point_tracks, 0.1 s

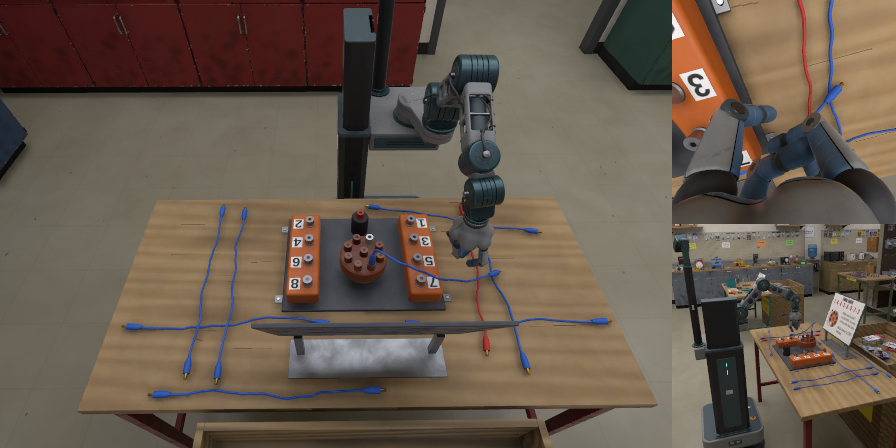R 360 90 1067, 9 63 77, 52 63 -57, 30, tips 0 -27 157, -15 0 130, 0 22 157, 23 0 97. Base. Camera 990, 0 -62 -78
0: (471.4, 228.9, 0.974)
1: (457.2, 249.2, 1.081)
2: (470.0, 261.3, 1.053)
3: (0.000, -0.027, 0.157)
4: (-0.015, 0.000, 0.130)
5: (0.000, 0.022, 0.157)
6: (0.023, 0.000, 0.097)
base: (0.000, 0.000, 0.000)

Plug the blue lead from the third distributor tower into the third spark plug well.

0: (488.0, 240.7, 0.975)
1: (474.1, 254.6, 1.089)
2: (485.4, 268.4, 1.062)
4: (-0.017, 0.000, 0.127)
6: (0.023, 0.000, 0.099)
